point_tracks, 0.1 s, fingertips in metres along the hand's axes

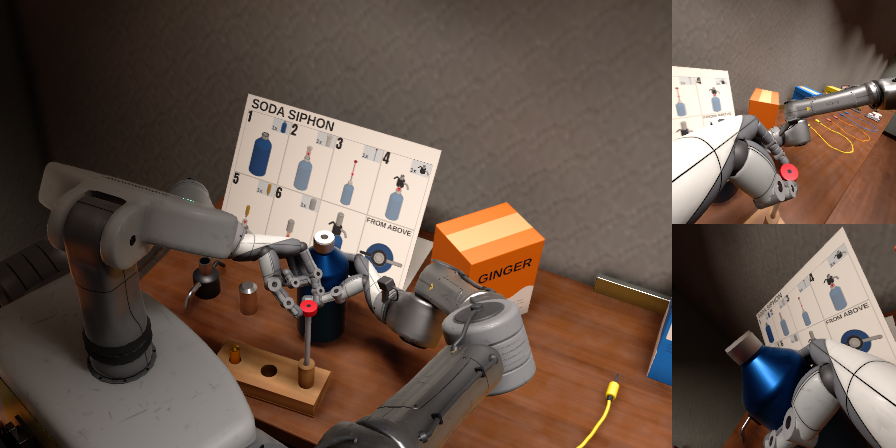R -41 96 1578, -96 7 27, 16 -63 76, 77, tips 10 -1 133, 25 94 136, 8 91 137, -10 95 132. L -46 125 1394, 45 89 2, -77 40 -51, 12, tips 15 -30 134, 17 -68 135, 7 -47 72, -11 -44 64. Base. Camera 1212, 3 -77 -64
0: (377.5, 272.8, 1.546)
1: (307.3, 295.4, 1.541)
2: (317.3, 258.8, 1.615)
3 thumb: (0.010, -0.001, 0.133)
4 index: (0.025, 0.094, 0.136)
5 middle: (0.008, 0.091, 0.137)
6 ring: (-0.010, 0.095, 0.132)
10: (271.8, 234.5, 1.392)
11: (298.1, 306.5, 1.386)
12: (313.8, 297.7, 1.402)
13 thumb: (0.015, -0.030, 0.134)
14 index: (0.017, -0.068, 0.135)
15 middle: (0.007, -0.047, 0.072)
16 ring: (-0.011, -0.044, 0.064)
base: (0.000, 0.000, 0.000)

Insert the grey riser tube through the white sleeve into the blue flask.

0: (377.6, 272.4, 1.545)
1: (308.3, 292.2, 1.546)
2: (316.7, 261.3, 1.608)
3 thumb: (0.001, 0.030, 0.131)
4 index: (0.024, 0.075, 0.136)
5 middle: (0.007, 0.066, 0.131)
6 ring: (-0.010, 0.089, 0.132)
10: (271.2, 220.0, 1.372)
11: (300.8, 291.3, 1.369)
12: (310.8, 285.7, 1.379)
13 thumb: (0.016, -0.042, 0.131)
14 index: (0.018, -0.058, 0.132)
15 middle: (0.007, -0.047, 0.069)
16 ring: (-0.011, -0.045, 0.061)
